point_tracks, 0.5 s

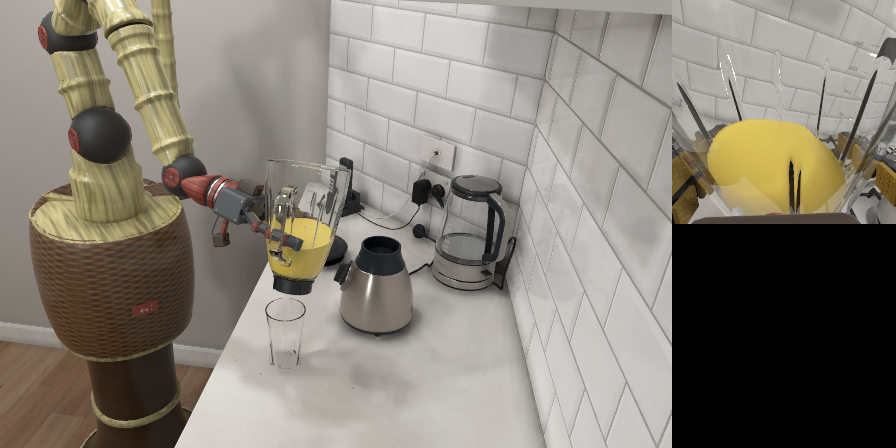R -39 29 974, 87 43 -24, -31 10 -95, 121. Camera 763, 4 -89 -45
0: (254.4, 210.5, 1.003)
1: (325.6, 234.8, 1.040)
2: (297.0, 245.0, 0.907)

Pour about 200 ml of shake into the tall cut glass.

0: (214.2, 251.3, 0.962)
1: (283.6, 290.2, 0.978)
2: (247.5, 283.7, 0.856)
